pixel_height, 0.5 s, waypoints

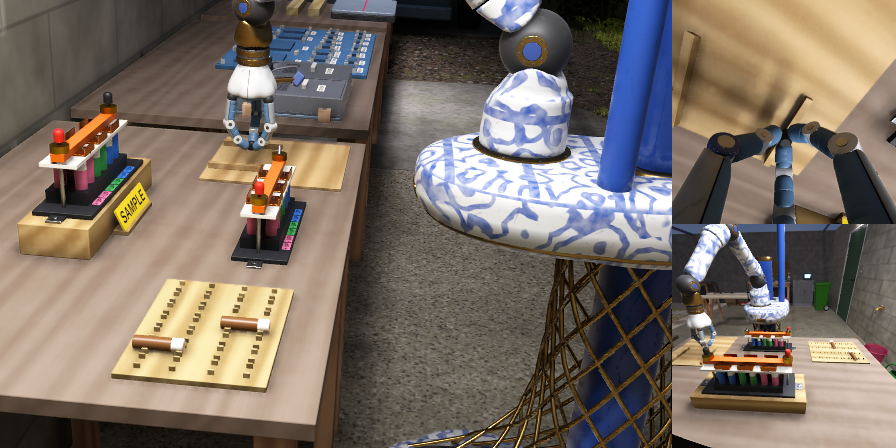R -131 498 1558, 0 100 2, -11 2 -99, 8, tips 0 -11 146, 11 6 146, -11 6 146. Base. Camera 557, 2 39 92, 100 -5 0

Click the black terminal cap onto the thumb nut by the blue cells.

R272117145499515500492t500512493i485491490m515491490 B500500500
